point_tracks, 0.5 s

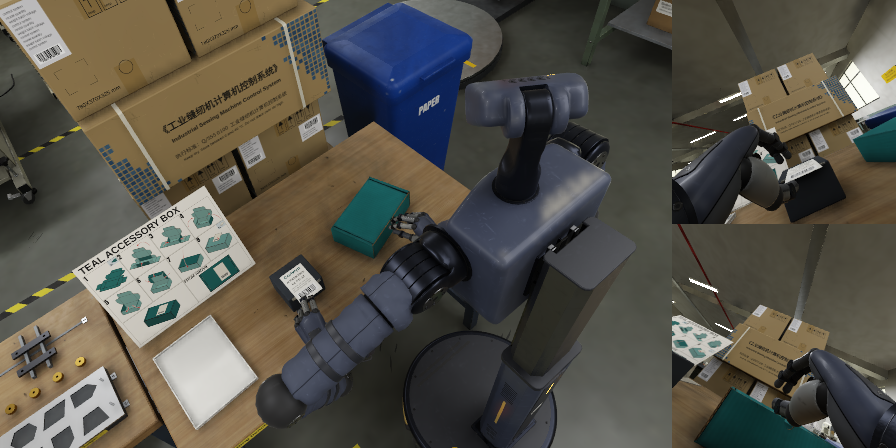R 177 13 1410, -79 -9 61, -39 -69 -61, 12, tips 15 33 125, 24 60 126, 6 61 125, -10 40 66, -21 39 59. L -62 225 1291, -17 -35 92, 46 80 38, 31, tips 15 -24 124, 23 -69 126, 6 -70 125, -10 -40 66, -21 -39 60. Base. Camera 2047, -14 -60 -79
0: (431.2, 231.5, 1.337)
1: (396.1, 231.2, 1.420)
2: (392.6, 223.8, 1.400)
3: (0.015, 0.033, 0.125)
4: (0.024, 0.060, 0.126)
5: (0.006, 0.061, 0.125)
6: (-0.010, 0.040, 0.066)
7: (-0.021, 0.039, 0.059)
10: (318.3, 330.1, 1.180)
11: (316.8, 312.5, 1.301)
12: (307.9, 298.7, 1.281)
13: (0.015, -0.024, 0.124)
14: (0.023, -0.069, 0.126)
15: (0.006, -0.070, 0.125)
16: (-0.010, -0.040, 0.066)
17: (-0.021, -0.039, 0.060)
base: (0.000, 0.000, 0.000)

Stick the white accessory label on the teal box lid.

0: (431.2, 231.4, 1.338)
1: (396.1, 231.2, 1.421)
2: (392.6, 223.7, 1.400)
4: (0.023, 0.060, 0.126)
5: (0.006, 0.061, 0.126)
6: (-0.010, 0.041, 0.065)
10: (317.2, 332.1, 1.208)
11: (315.5, 312.1, 1.327)
12: (307.7, 298.7, 1.304)
13: (0.015, -0.023, 0.125)
14: (0.023, -0.070, 0.126)
15: (0.006, -0.070, 0.126)
